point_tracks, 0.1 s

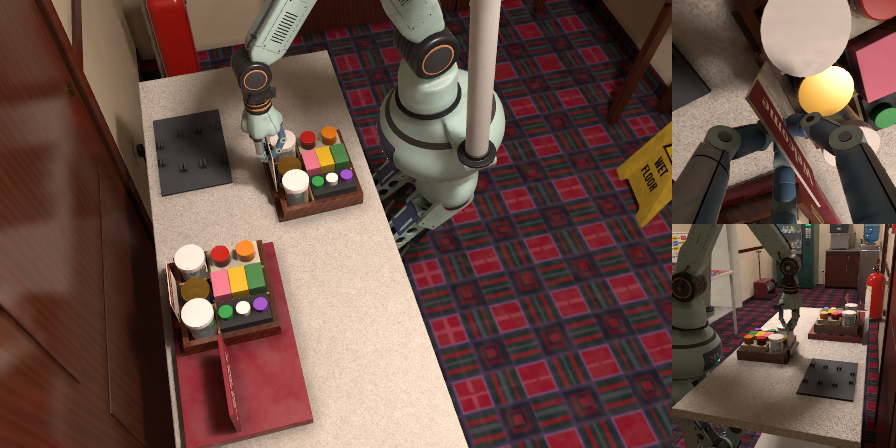R -162 -167 1478, 5 60 79, 75 50 -43, 0, tips 0 -6 146, 8 5 147, -6 3 146. Base. Camera 1260, 0 -55 -83
0: (259.6, 115.6, 1.382)
1: (264.1, 151.1, 1.482)
2: (270.0, 154.9, 1.473)
3: (0.000, -0.006, 0.146)
4: (0.008, 0.005, 0.147)
5: (-0.006, 0.003, 0.146)
base: (0.000, 0.000, 0.000)

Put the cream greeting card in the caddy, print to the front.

0: (260.2, 116.7, 1.382)
1: (262.9, 150.6, 1.485)
2: (272.0, 156.5, 1.472)
3: (0.000, 0.009, 0.137)
4: (-0.013, -0.008, 0.132)
5: (0.013, -0.008, 0.132)
